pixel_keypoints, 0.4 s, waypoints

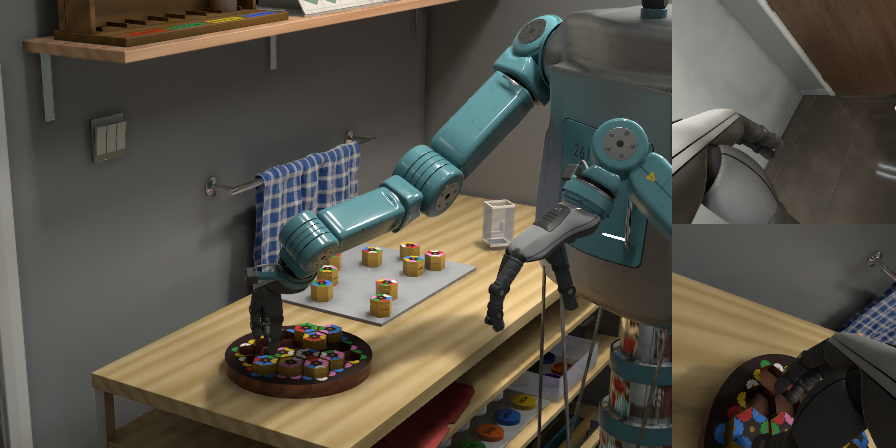R -110 181 1775, -9 96 27, -36 -29 89, 44, tips 15 17 124, 21 77 126, 4 77 125. L 245 106 1391, 0 96 29, 89 -13 44, 96, tips 15 12 123, 21 -106 124, 4 -106 125. Base. Camera 767, 0 -96 -29

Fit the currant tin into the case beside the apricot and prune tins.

R469501577470610577460592576t500500500i500499500m500500500 L700488500731614500656637500 B500500500
